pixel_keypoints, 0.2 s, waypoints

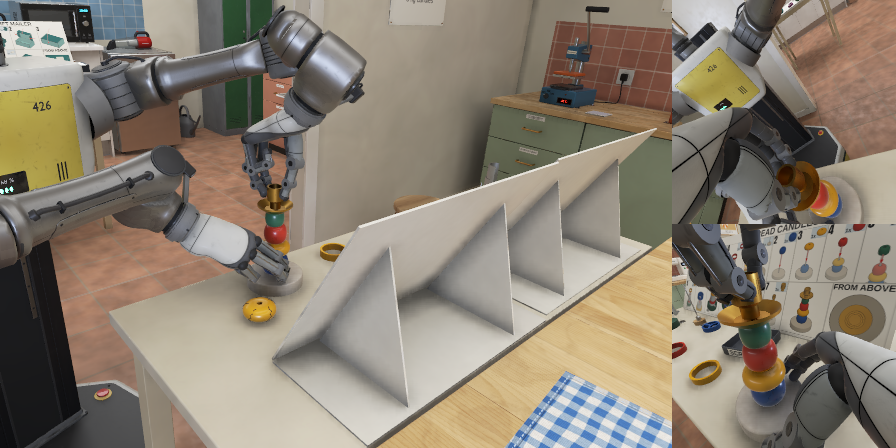R -133 71 894, 30 49 82, 86 22 -46, 77, tips 11 4 134, 26 98 136, 7 98 136, -11 44 71. L -104 -59 852, -6 92 40, 87 24 -42, 20, tips 15 -29 134, 26 -66 135, 7 -64 135, -11 -46 60. Base. Camera 473, 5 -91 -40

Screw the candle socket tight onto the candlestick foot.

R392516502401553503447577501t499499500i500500500m495505501 L439339500445449504432444497t499497499i499501500m500502500r500500500 B500500500
